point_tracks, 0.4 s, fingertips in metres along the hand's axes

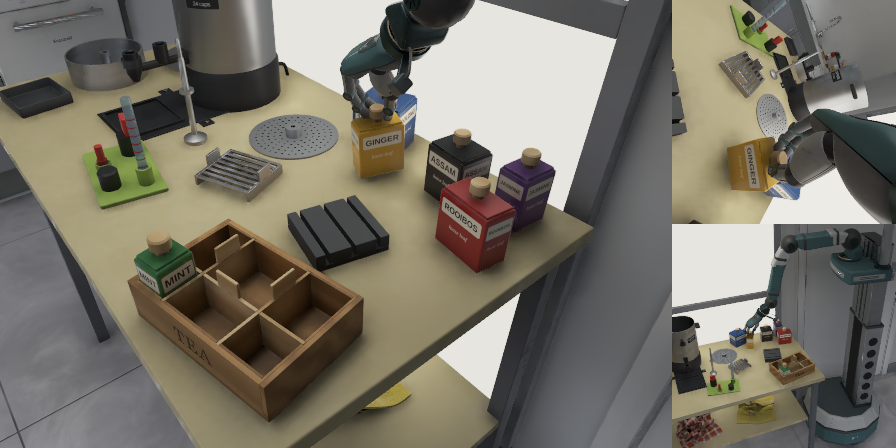R 60 -166 794, 23 55 81, -79 -38 48, 17, tips 15 31 124, 24 63 125, 7 63 125. Camera 473, -1 -79 -62
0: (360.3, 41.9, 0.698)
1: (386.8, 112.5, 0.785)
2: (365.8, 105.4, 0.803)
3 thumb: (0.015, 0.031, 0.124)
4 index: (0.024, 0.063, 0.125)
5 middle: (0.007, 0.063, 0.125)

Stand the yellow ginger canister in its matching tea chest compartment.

0: (348.8, 3.8, 0.653)
1: (372.7, 84.4, 0.741)
2: (359.6, 80.6, 0.752)
3 thumb: (0.015, 0.042, 0.121)
4 index: (0.023, 0.059, 0.123)
5 middle: (0.006, 0.058, 0.123)
